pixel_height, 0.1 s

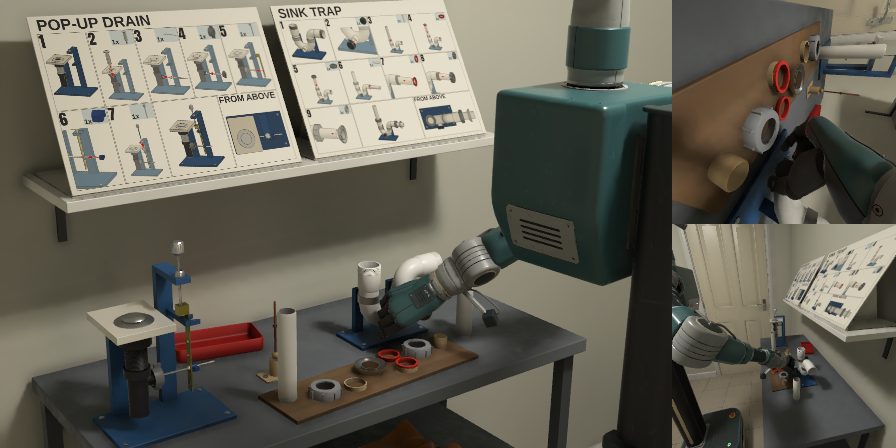R 113 725 1700, -35 67 65, -80 15 -58, 27, tips 15 16 125, 15 72 125, 7 44 74, -10 40 66, -22 39 60. Base. Camera 757, 0 29 96, 100 0 0

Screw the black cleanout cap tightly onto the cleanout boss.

R402325034500500501489t502512498i500500501m500500499r500500500l500500500 B500500501
